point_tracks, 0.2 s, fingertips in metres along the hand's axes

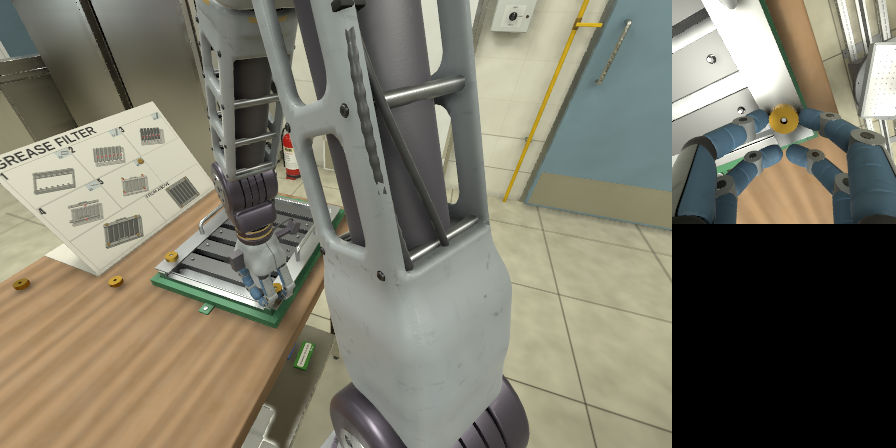R -135 135 602, 0 79 61, 73 42 -54, 26, tips 18 -21 147, 18 21 146, -18 9 143, -18 -9 143. Base. Camera 535, 0 -79 -62
0: (257.6, 246.5, 0.529)
1: (259.9, 285.3, 0.615)
2: (274.3, 298.0, 0.590)
3 thumb: (0.018, -0.021, 0.147)
4 index: (0.018, 0.021, 0.146)
5 middle: (-0.018, 0.009, 0.143)
6 ring: (-0.018, -0.009, 0.143)
base: (0.000, 0.000, 0.000)

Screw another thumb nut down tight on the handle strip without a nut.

0: (257.6, 246.5, 0.528)
1: (258.8, 284.4, 0.617)
2: (275.5, 299.0, 0.588)
3 thumb: (0.018, -0.025, 0.146)
4 index: (0.018, 0.024, 0.146)
5 middle: (-0.018, 0.020, 0.146)
6 ring: (-0.018, -0.020, 0.146)
